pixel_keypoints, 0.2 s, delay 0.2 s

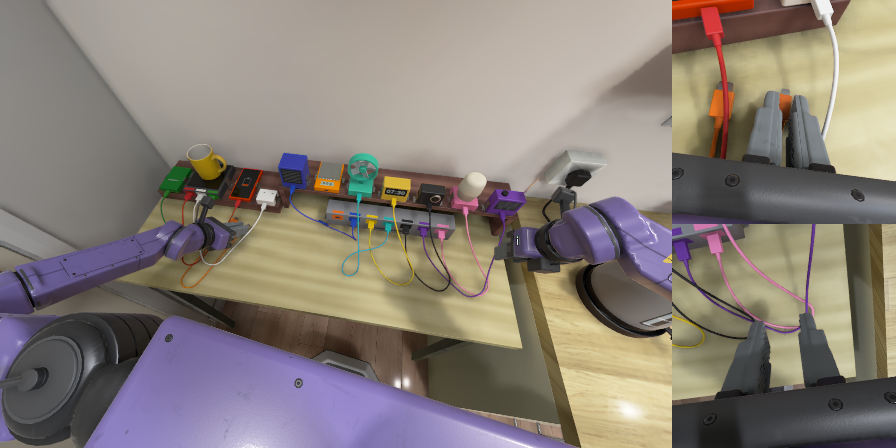R 372 65 544, 5 27 96, 99 14 -9, 28. L -286 13 768, 39 -12 91, 83 46 -30, 11. Base. Head 16 57. Camera 679, 0 -54 -84

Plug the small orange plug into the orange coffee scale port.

R714528499 L359479369398481398393477393 B500500500
